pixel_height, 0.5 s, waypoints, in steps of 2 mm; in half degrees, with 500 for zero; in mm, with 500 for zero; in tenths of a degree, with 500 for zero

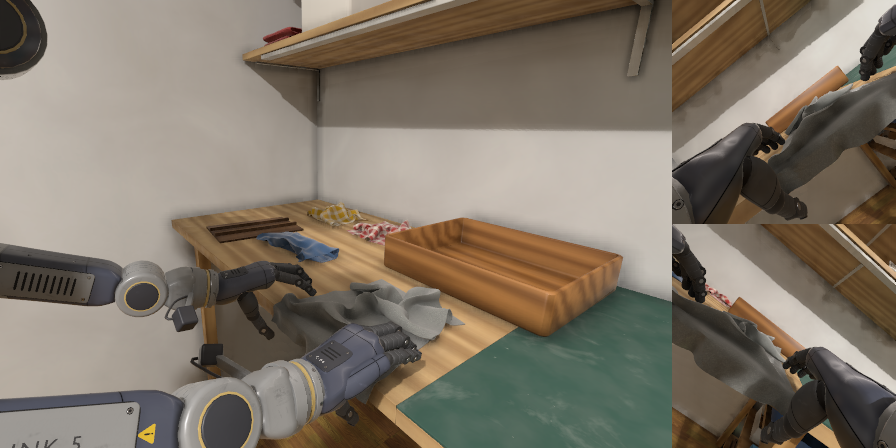R 50 317 396, 47 77 44, 56 -64 52, 88, tips 15 -5 124, 21 97 125, 3 98 125, -13 98 122, -28 98 105. L -81 317 571, 56 77 30, -67 64 -37, 87, tips 15 4 125, 21 -98 125, 4 -98 125, -13 -98 121, -28 -98 105. Base. Camera 1070, 0 27 96, 100 -1 0

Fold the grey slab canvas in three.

R374377376500500500491t500505500i500496501m501497500r500497500l500499500 L290309377500500500493t500497501i500503500m500502500r500503500l500502501 B500500500
